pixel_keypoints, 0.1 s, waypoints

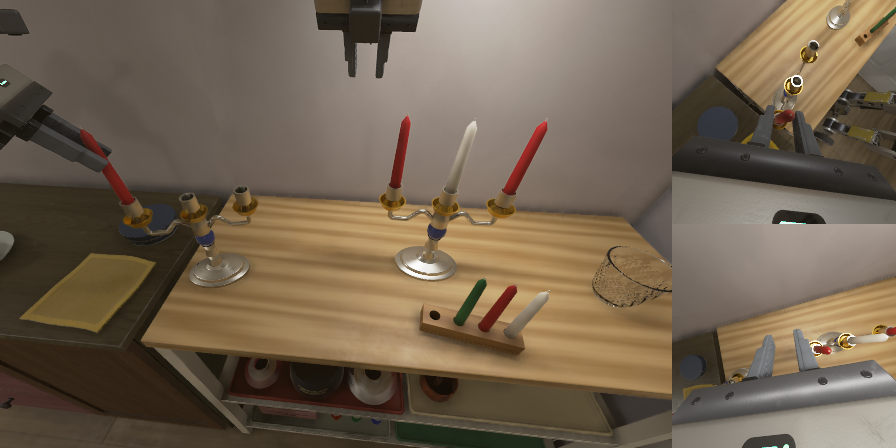R 43 -223 388, 8 24 97, 99 10 -11, 27. L -344 -98 395, 51 45 73, 41 62 -67, 26. Base. Head -5 43. Camera 483, 0 -74 -68

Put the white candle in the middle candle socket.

R589132419541270438575271455 L113259412 B500500500 E502500
